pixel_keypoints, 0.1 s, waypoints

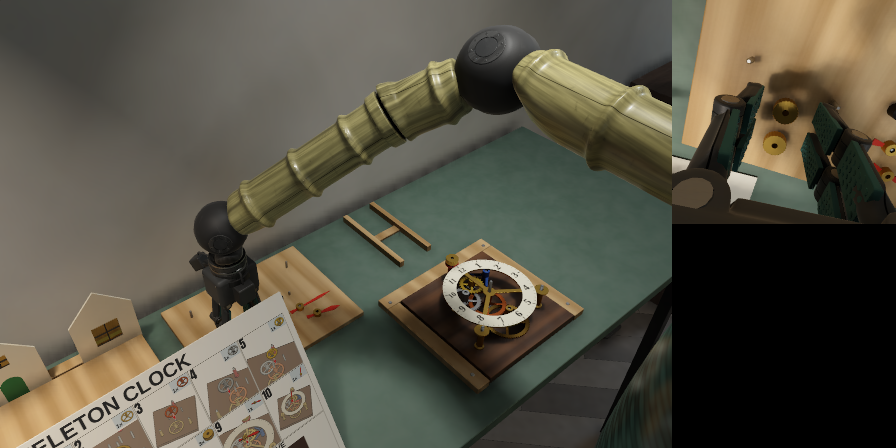R -177 183 1124, 3 77 64, 74 -44 50, 46. Base. Camera 918, -3 -77 -64

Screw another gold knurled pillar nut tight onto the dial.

R397592514393672516417647511 B500500500
